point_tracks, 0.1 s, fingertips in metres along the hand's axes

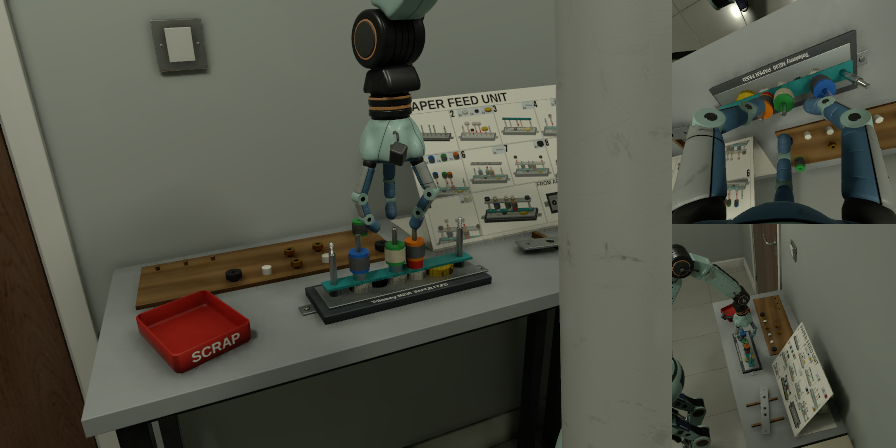R 87 -10 708, 7 94 34, -86 -11 50, 51, tips 0 -33 147, 29 17 147, -29 17 147. Base. Camera 357, -7 -94 -34
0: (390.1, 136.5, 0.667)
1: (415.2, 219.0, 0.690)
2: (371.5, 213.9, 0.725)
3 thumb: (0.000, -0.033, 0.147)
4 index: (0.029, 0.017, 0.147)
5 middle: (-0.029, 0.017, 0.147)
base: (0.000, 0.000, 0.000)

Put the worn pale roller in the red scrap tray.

0: (390.5, 142.9, 0.670)
1: (413.6, 224.5, 0.695)
2: (373.7, 219.6, 0.727)
3 thumb: (0.000, -0.029, 0.145)
4 index: (0.024, 0.014, 0.145)
5 middle: (-0.024, 0.014, 0.145)
